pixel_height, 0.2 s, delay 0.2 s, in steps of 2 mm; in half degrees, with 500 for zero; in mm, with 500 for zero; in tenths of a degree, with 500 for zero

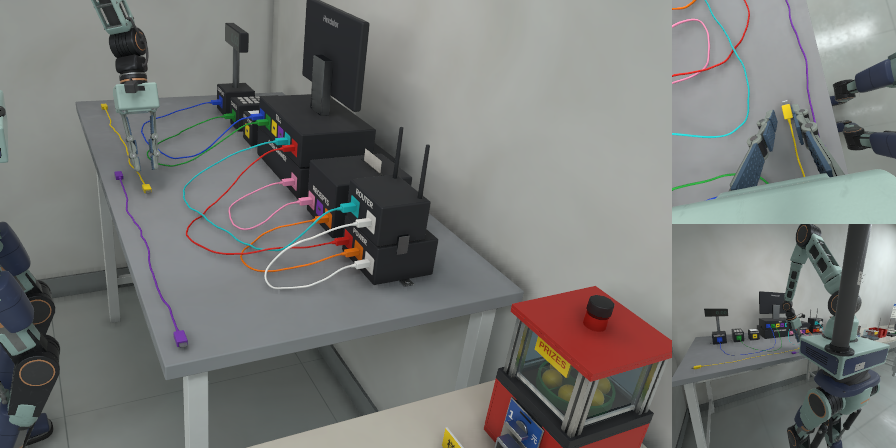R -407 626 1471, 20 90 -38, -90 1 -44, 28. Base. Camera 1547, 4 46 89, 100 -8 0

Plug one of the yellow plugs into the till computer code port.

R144164457499501499500 B500500500
